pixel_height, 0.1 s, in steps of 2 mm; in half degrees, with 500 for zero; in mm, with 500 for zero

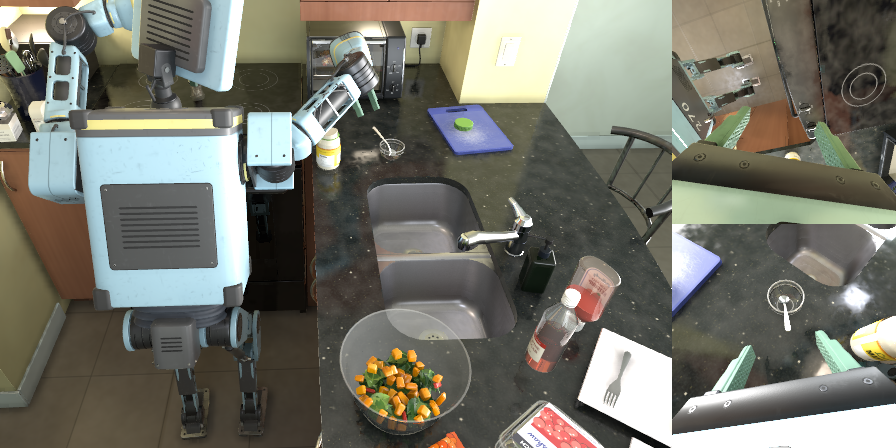R 122 832 1503, 40 78 -48, -60 -17 -78, 85. L -366 666 1386, 1 100 0, 42 -1 91, 90. Camera 1865, 1 66 75, 100 -2 0

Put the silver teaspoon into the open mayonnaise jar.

R368110514500501500460 L203074600
